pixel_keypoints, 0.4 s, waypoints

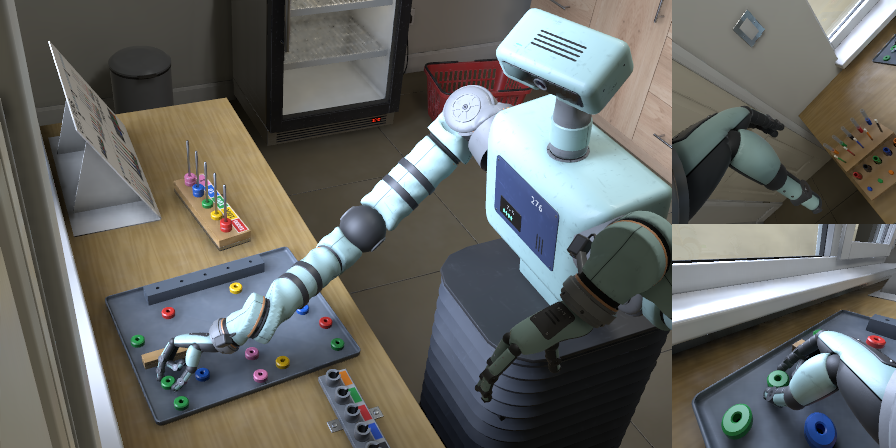R -298 279 1433, -46 89 -3, -80 -40 44, 13, tips 12 22 105, 13 58 106, 5 37 62. L 216 180 945, -6 78 62, 92 -20 34, 81, tips 13 10 103, 18 -89 104, 3 -90 105. Base. Camera 1137, 6 -78 -62

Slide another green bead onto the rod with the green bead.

R364642500337736502330727498t501510497i502487497m500500498 L703616500716709500645743500
